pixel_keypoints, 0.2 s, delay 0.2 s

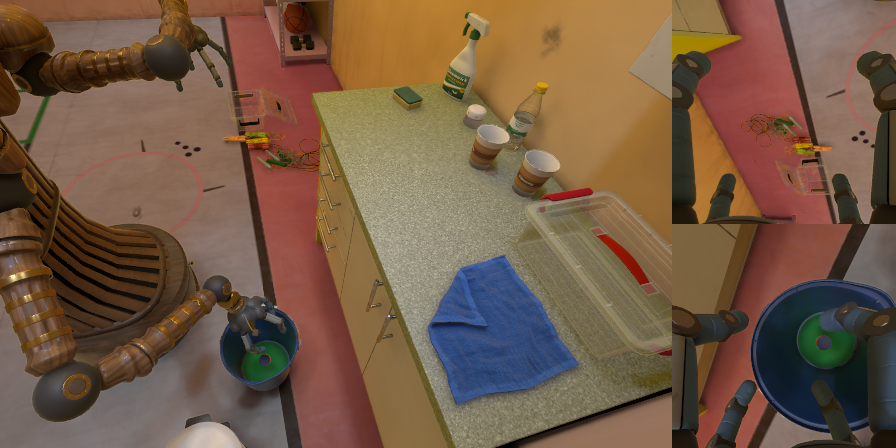R -243 372 1239, 39 64 67, -91 14 39, 110, tips 0 -65 179, 64 0 179, 0 65 179, -64 0 179. L -505 -575 1361, 12 63 77, -72 59 -37, 195, tips 0 110 179, 110 0 179, 0 -110 179, -110 0 179. Camera 1607, 7 -63 -78

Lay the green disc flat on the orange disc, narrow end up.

R411631494448654492414655496t500500500i500500500m500500500r500500500 L355229500344295500392258500
